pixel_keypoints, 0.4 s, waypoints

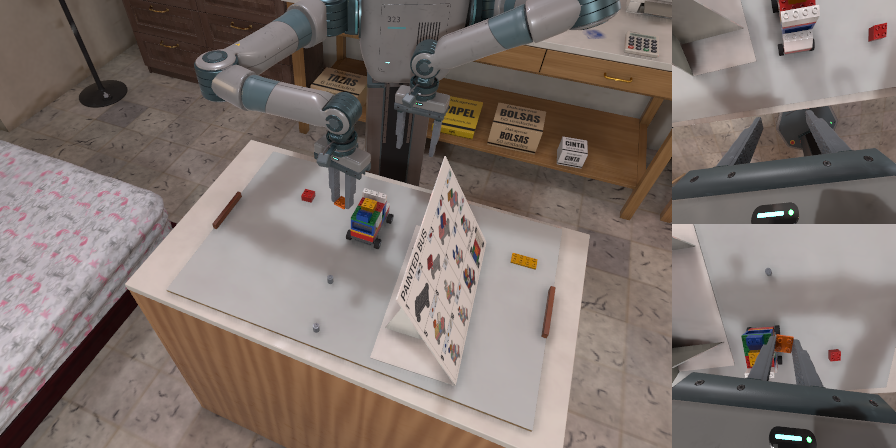R 16 -62 1199, 2 66 75, -81 -43 40, 31. L 218 -211 1303, 2 67 74, -91 -29 28, 80. Base. Camera 1876, -2 -66 -75

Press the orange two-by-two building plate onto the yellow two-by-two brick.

R535402501541459505525453497 L586325506564373506599387506 B500500500
